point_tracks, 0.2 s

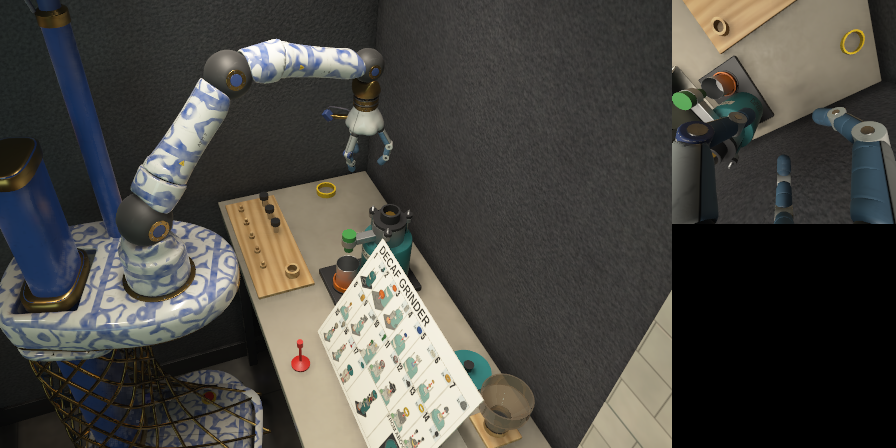R 68 -165 1493, -1 75 66, 62 -52 60, 73, tips 0 -45 147, 39 23 146, -38 22 147. Base. Camera 1957, 2 -74 -67
0: (364.1, 115.5, 1.414)
1: (350.8, 165.6, 1.466)
2: (372.7, 148.9, 1.521)
3: (0.000, -0.045, 0.147)
4: (0.039, 0.023, 0.146)
5: (-0.038, 0.022, 0.147)
base: (0.000, 0.000, 0.000)

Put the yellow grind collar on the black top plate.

0: (356.4, 115.7, 1.457)
1: (344.8, 164.8, 1.507)
2: (364.1, 147.6, 1.566)
